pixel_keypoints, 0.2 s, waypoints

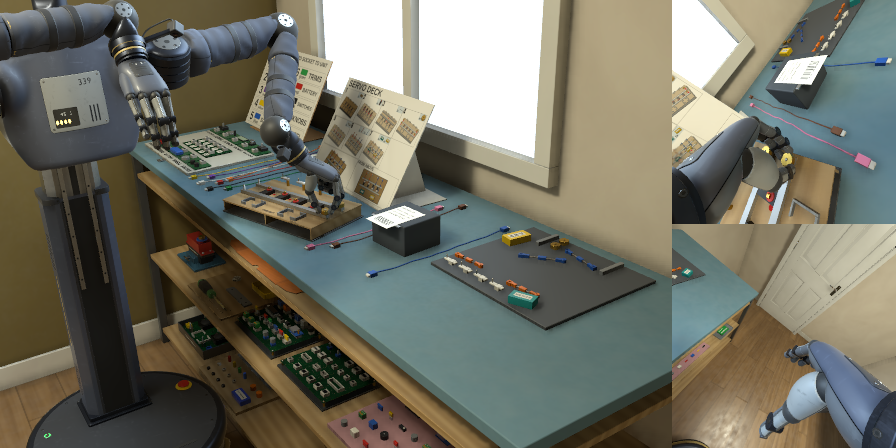R -322 -165 1370, 5 92 40, 53 31 -79, 96, tips 15 -12 123, 21 106 124, 4 106 125, -13 107 122, -28 104 102. L -27 -38 1809, 5 92 40, -100 6 -2, 12, tips 15 -32 124, 24 -60 125, 5 -60 125, -10 -43 56, -22 -41 51. Base. Camera 1544, -5 -92 -40

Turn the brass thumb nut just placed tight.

R315267500t500500500 L485405500480476500496474501t500503500i500498500m500498500r501501501l501501501 B500500500
